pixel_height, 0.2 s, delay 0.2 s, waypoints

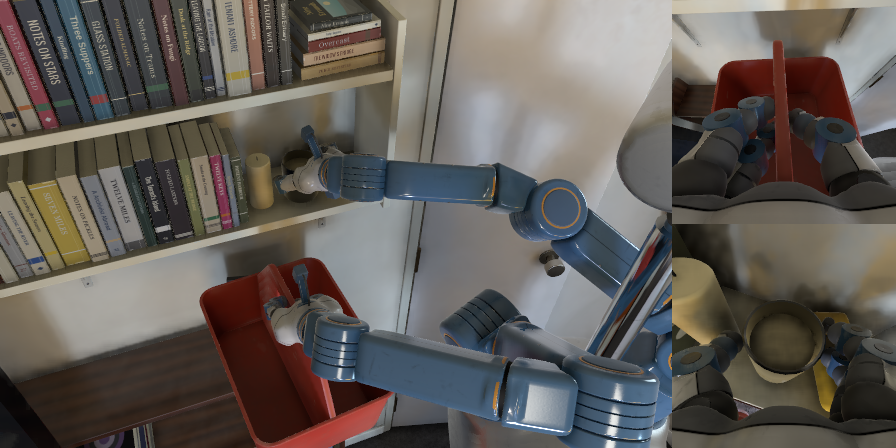R -59 672 847, -48 50 72, 80 -9 59, 79, tips 0 -51 116, 15 50 118, -15 50 117. L -66 740 567, -34 59 73, 91 1 42, 2, tips 0 12 115, 15 -15 116, -15 -9 120. Camera 1182, 0 69 72, 100 0 0

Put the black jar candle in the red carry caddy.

R304169511500500500497t500502500i500498500m500497500 L293308443500498500498t499479482i499518488m505518488
